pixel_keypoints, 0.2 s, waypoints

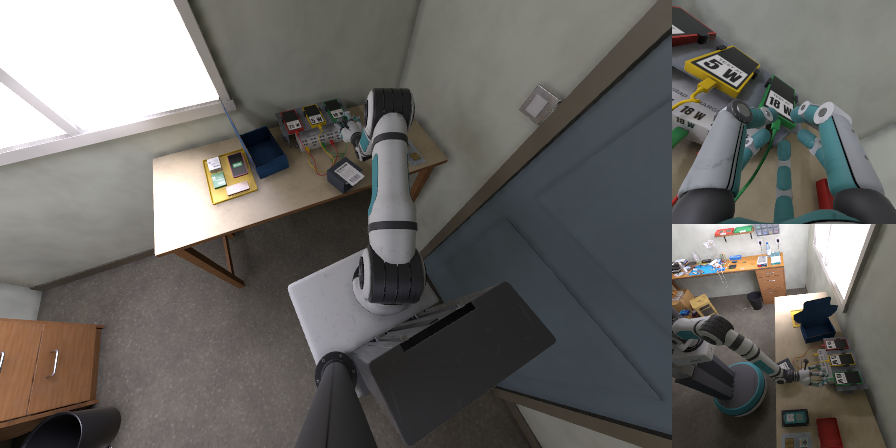R 41 -485 1059, -32 -75 58, 92 -9 38, 35, tips 0 -26 146, 25 -8 147, 15 21 146, -15 21 147, -25 -8 146. Base. Camera 1696, 0 -46 -89

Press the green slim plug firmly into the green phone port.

R517366514501346511514347516t500500500i500500500m500500500r500500500l500500500
